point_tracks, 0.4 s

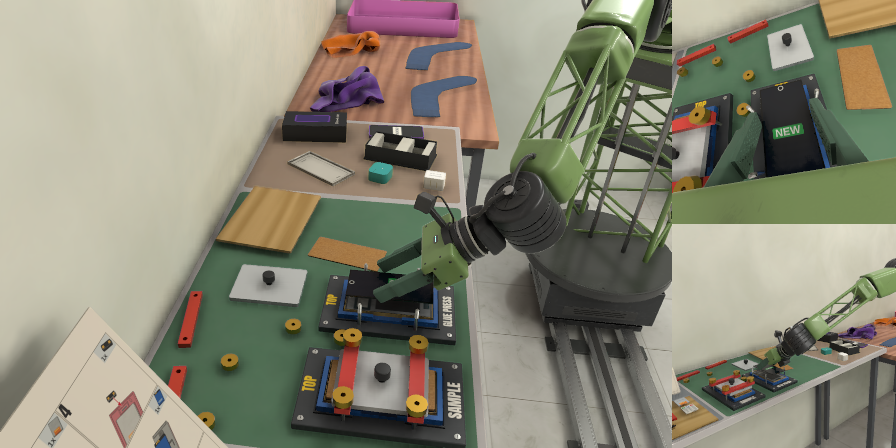R 71 88 909, -79 43 43, 14 -56 82, 63. Base. Camera 1470, 0 -82 -57
0: (447.5, 247.7, 0.858)
1: (378.4, 296.6, 0.876)
2: (382.3, 263.0, 0.943)
base: (0.000, 0.000, 0.000)

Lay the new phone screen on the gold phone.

0: (447.6, 250.2, 0.860)
1: (378.8, 298.2, 0.878)
2: (382.3, 266.0, 0.943)
